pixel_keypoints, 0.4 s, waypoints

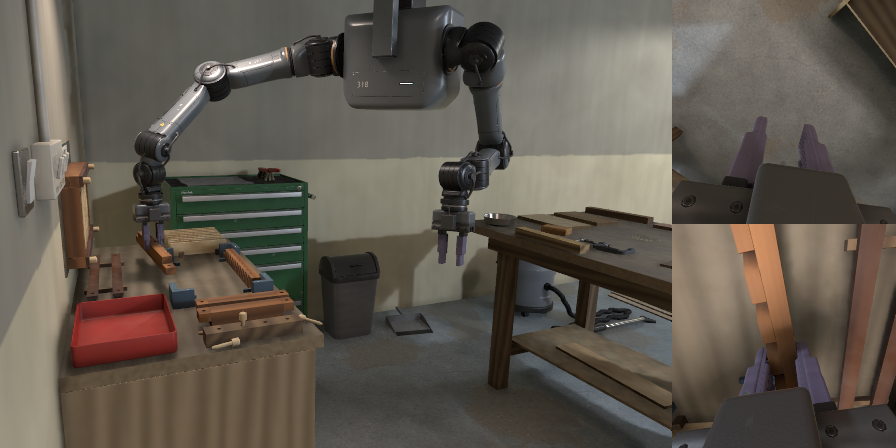R -533 60 1479, -2 98 20, -86 9 -51, 26. L 287 89 1265, -4 99 9, -84 -8 53, 35. Base. Camera 458, 2 -98 -20

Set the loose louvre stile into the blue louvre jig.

R333475475339536471332537481 L616480499603550499624554499 B500500500
